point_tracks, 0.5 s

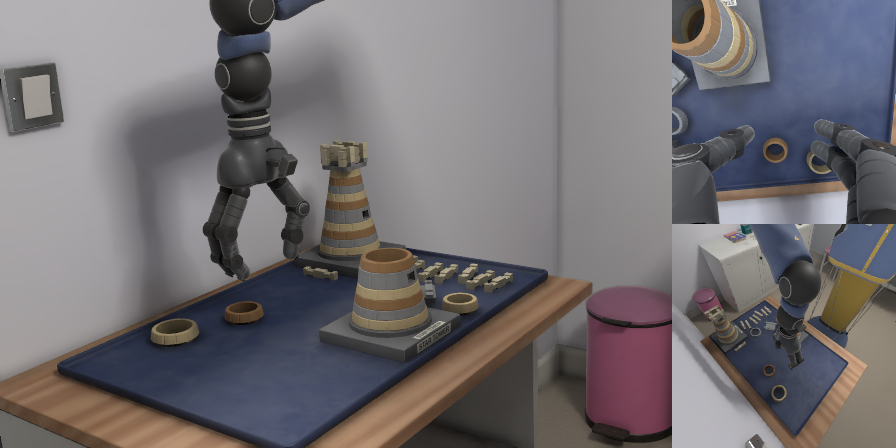R -106 45 1280, 8 96 27, -74 24 -63, 76, tips 0 -51 176, 15 49 178, -15 48 178. Base. Camera 515, -7 -96 -27
0: (253.6, 173.7, 1.248)
1: (288.0, 245.7, 1.310)
2: (235.4, 263.0, 1.249)
3: (0.000, -0.051, 0.176)
4: (0.015, 0.049, 0.178)
5: (-0.015, 0.048, 0.178)
base: (0.000, 0.000, 0.000)

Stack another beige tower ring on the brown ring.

0: (182.7, 206.6, 1.272)
1: (219.3, 275.8, 1.335)
2: (164.5, 294.1, 1.274)
